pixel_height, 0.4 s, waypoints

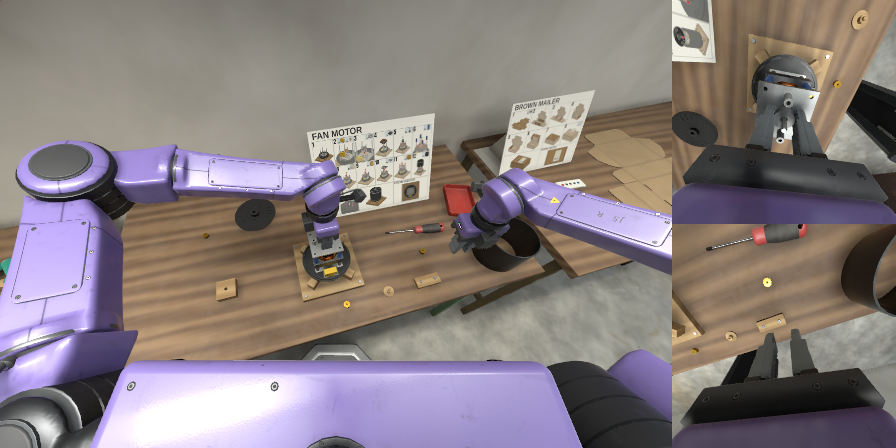R 320 542 278, 0 100 0, 99 0 10, 22. L -29 533 295, 0 100 1, 26 1 -97, 28. Base. Head 0 57. Camera 714, 0 84 54, 100 0 0

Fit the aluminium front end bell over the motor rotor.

R459245171 L324239172500500500490 B500500500 E500499
